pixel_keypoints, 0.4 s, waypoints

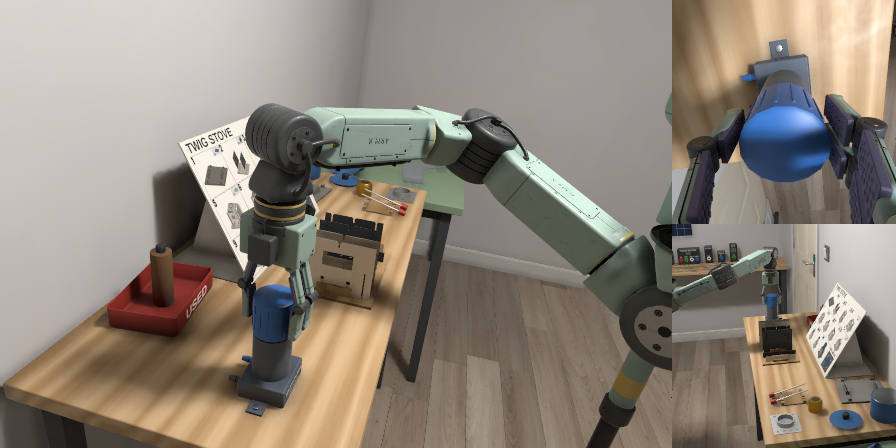R -85 122 646, -10 90 42, 91 25 -33, 67. Camera 514, 10 -90 -41

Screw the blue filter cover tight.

R442514500406639451467623549
